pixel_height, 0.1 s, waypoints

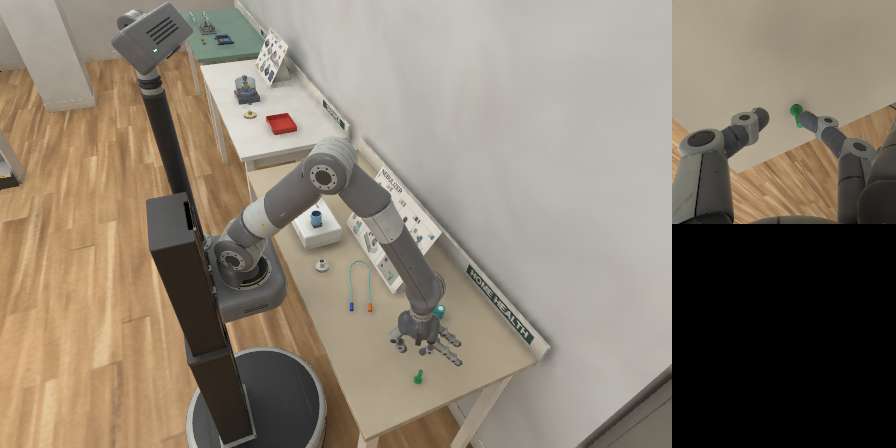R 257 1059 632, 4 100 -1, 98 -4 -17, 34, tips 0 -30 176, 30 125 157, 0 28 178, -30 125 157. Base. Camera 1169, 2 67 74, 100 -3 0

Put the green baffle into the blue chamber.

R419356106500499499499t500500500i500499500m500500500r500500500 B500500500
